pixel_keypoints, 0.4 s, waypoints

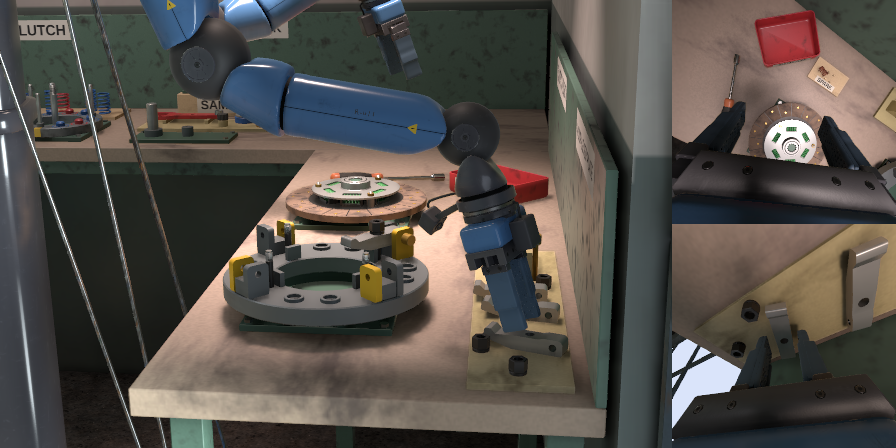R 218 107 1278, 29 95 11, 49 -25 83, 35. L 120 -276 1912, 35 89 28, 23 21 -95, 94. Base. Camera 511, -2 -96 -28

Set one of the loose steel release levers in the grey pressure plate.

R654516505 L544172500 B500500500
